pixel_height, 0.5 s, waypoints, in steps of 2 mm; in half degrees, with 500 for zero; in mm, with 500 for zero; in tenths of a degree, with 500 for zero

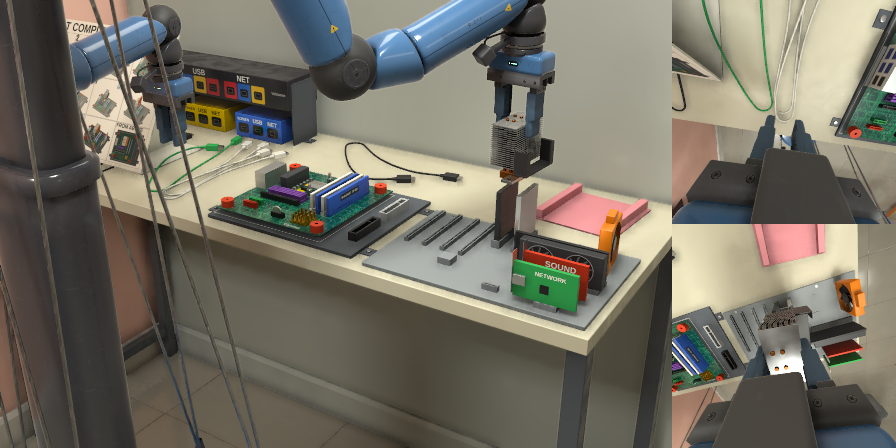R 284 450 1354, 0 100 0, 75 0 -66, 45. L -339 554 1644, 0 100 0, 82 0 -58, 26. Base. Camera 1489, -1 42 91, 100 3 0

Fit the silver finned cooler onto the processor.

R410114512500495500489 L171137467500500500500 B500500500
